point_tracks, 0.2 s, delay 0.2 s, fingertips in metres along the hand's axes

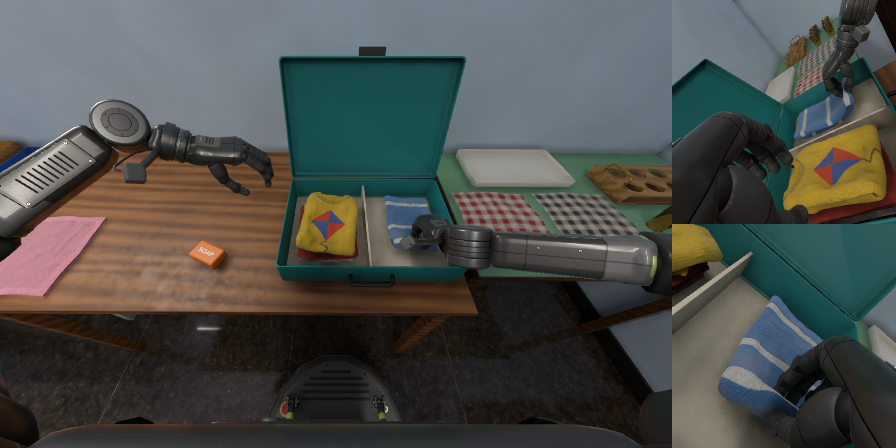R 226 51 625, 0 52 86, 1 -86 52, 8, tips 13 37 123, 21 60 125, 4 60 125, -13 58 122, -28 58 109. L -178 -85 496, 33 51 79, -91 40 12, 40, tips 15 -20 124, 21 -74 125, 4 -75 125, -13 -75 122, -27 -76 110. Base. Head 0 48. Camera 588, 0 -62 -78
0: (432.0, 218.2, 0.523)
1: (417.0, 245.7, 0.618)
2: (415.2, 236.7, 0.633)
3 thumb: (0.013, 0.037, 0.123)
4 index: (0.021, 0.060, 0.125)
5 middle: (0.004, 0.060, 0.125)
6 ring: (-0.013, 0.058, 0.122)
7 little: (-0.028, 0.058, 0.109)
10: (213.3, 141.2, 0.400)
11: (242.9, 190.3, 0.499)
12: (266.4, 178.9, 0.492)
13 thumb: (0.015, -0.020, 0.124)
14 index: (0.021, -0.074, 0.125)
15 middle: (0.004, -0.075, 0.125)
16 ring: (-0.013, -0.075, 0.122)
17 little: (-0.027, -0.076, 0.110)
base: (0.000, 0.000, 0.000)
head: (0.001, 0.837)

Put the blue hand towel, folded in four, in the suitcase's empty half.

0: (430.4, 222.6, 0.533)
1: (416.0, 249.5, 0.627)
2: (414.7, 243.2, 0.638)
3 thumb: (0.016, 0.051, 0.118)
4 index: (0.021, 0.052, 0.122)
5 middle: (0.005, 0.056, 0.123)
6 ring: (-0.012, 0.057, 0.121)
10: (213.3, 141.2, 0.401)
11: (242.9, 190.4, 0.499)
12: (266.5, 178.9, 0.492)
15 middle: (0.004, -0.074, 0.125)
17 little: (-0.027, -0.076, 0.109)
